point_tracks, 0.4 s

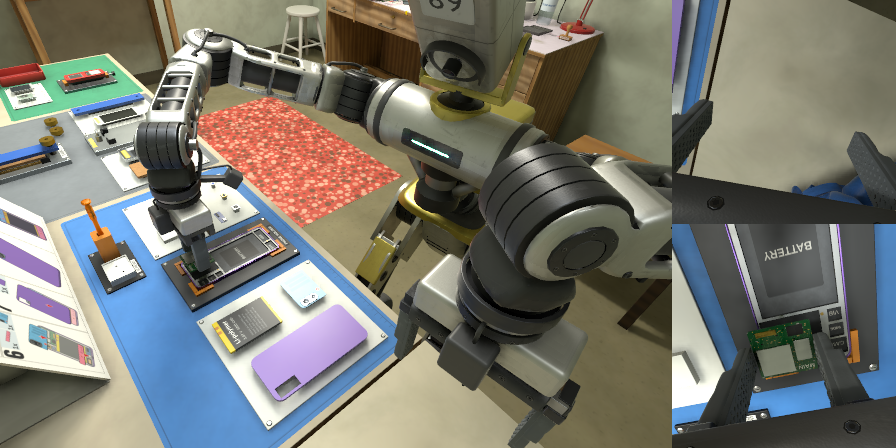R -239 50 666, -4 75 66, 64 53 -56, 47. L 113 149 361, -4 75 66, 73 47 -49, 110. Base. Camera 523, 4 -75 -66
0: (178.3, 196.4, 0.587)
1: (185.9, 241.4, 0.685)
2: (203.4, 264.0, 0.648)
10: (498.8, 305.8, 0.281)
11: (526.2, 437.5, 0.329)
12: (400.2, 341.1, 0.393)
base: (0.000, 0.000, 0.000)

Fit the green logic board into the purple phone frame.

0: (182.4, 202.4, 0.588)
1: (189.8, 247.3, 0.685)
2: (206.6, 269.0, 0.649)
10: (498.9, 305.8, 0.281)
11: (526.2, 437.4, 0.329)
12: (400.2, 341.0, 0.393)
